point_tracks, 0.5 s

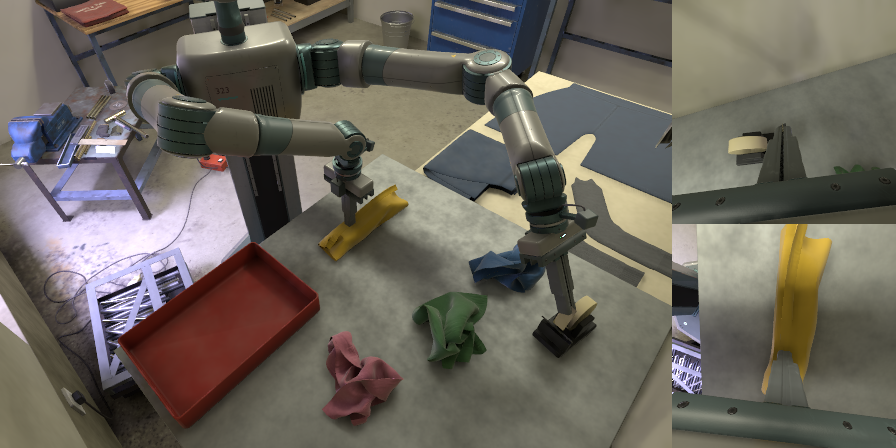R 37 -10 1140, 5 68 73, 68 51 -52, 0. L 444 158 827, 31 92 24, -83 39 -40, 2. Base. Camera 887, -5 -68 -73
0: (347.5, 185.8, 1.051)
1: (346.3, 217.3, 1.145)
2: (351.6, 221.1, 1.134)
10: (553.2, 248.9, 0.798)
11: (561.5, 307.7, 0.823)
12: (568.5, 302.5, 0.831)
base: (0.000, 0.000, 0.000)

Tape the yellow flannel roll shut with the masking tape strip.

0: (347.5, 185.9, 1.052)
1: (346.3, 217.4, 1.145)
2: (351.5, 221.2, 1.135)
10: (538.1, 226.9, 0.794)
11: (544.3, 287.3, 0.819)
12: (551.7, 283.2, 0.825)
